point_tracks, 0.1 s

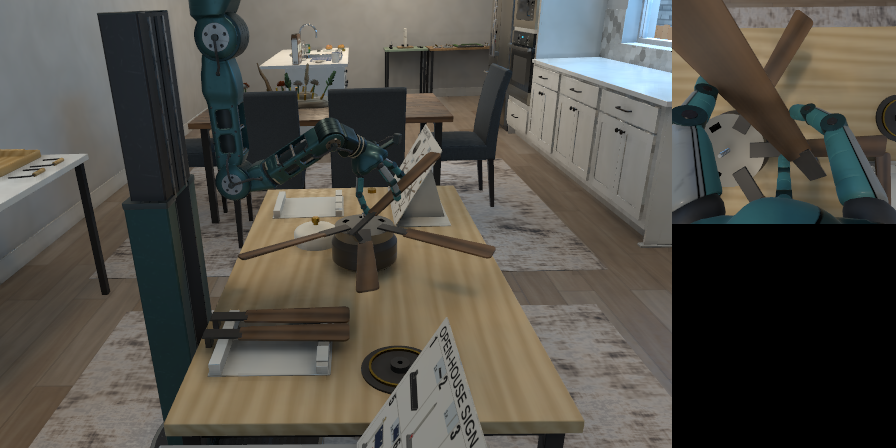R 147 -75 1445, 57 78 28, -45 57 -69, 104, tips 0 -88 151, 14 8 155, -67 39 153. Base. Camera 723, -3 -93 -37
0: (366.2, 156.9, 1.411)
1: (400.3, 181.6, 1.487)
2: (382.1, 207.3, 1.402)
3: (0.000, -0.088, 0.151)
4: (0.014, 0.008, 0.155)
5: (-0.067, 0.039, 0.153)
base: (0.000, 0.000, 0.000)

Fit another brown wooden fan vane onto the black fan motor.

0: (382.6, 150.3, 1.461)
1: (410.3, 178.0, 1.538)
2: (395.8, 198.5, 1.461)
3: (0.000, -0.087, 0.152)
4: (0.003, 0.002, 0.149)
5: (-0.064, 0.037, 0.154)
base: (0.000, 0.000, 0.001)
